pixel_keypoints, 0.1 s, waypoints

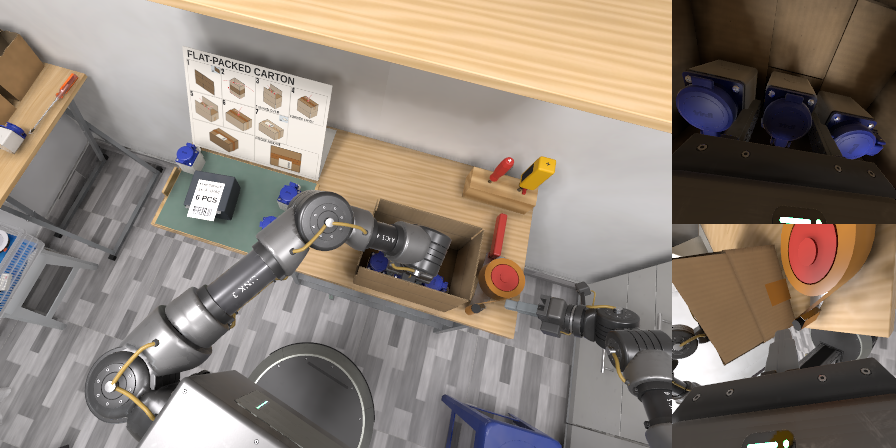R 426 197 907, -70 -8 70, 58 51 64, 0. L 181 142 1005, -3 39 92, 95 29 -10, 63. Base. Camera 1046, 1 -33 -94

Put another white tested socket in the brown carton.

R729638500672616497674623502 L581547425587576433555561434 B500500500
